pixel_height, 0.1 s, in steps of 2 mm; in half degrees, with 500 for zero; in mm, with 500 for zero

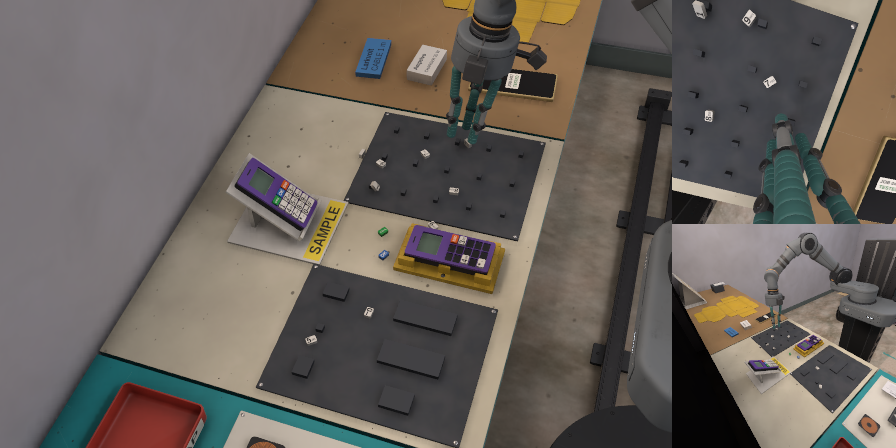R 155 1004 1059, -16 99 -7, -62 -4 78, 28. Camera 1830, -5 76 65, 100 7 0

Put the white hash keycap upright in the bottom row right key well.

R463129412509473488500
